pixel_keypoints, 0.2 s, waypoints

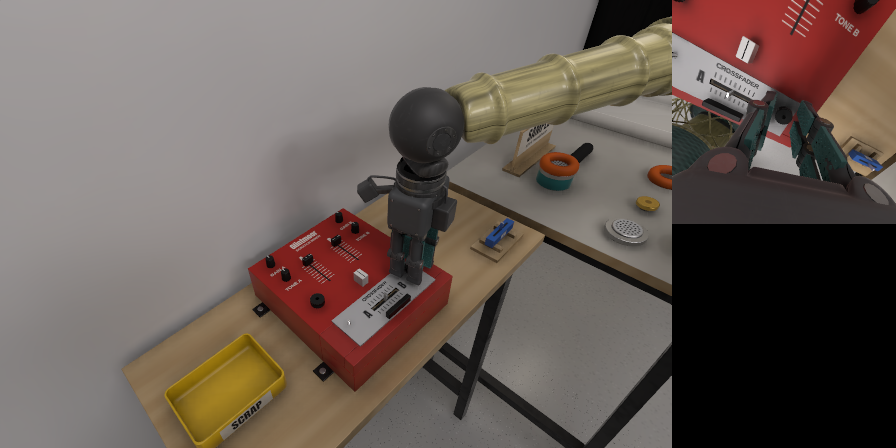R 118 58 637, 5 75 66, 56 -57 60, 30. Camera 564, -6 -75 -65

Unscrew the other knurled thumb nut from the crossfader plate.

R581463498566568501583540496
